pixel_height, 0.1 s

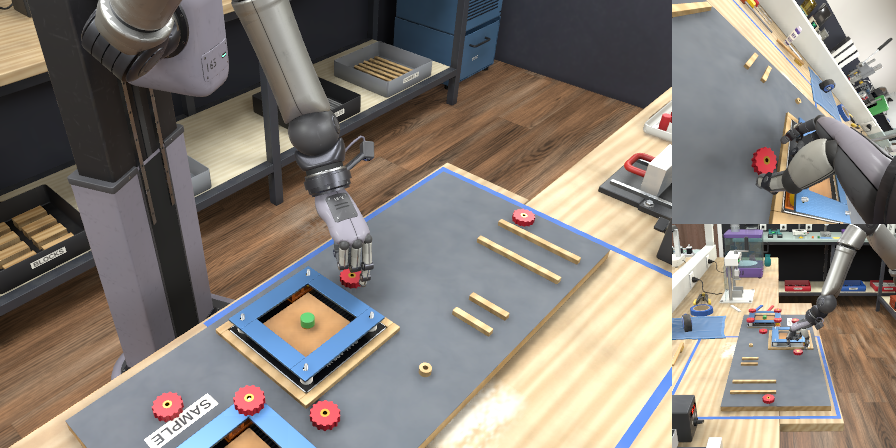R 22 612 687, 0 100 0, 43 0 -90, 34, tips 13 8 105, 13 71 105, 5 37 62, -8 34 55. Camera 660, 0 61 79, 100 0 0

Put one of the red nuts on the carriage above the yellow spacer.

R351265049500500500504t500497500i500503500m500500500r500500500
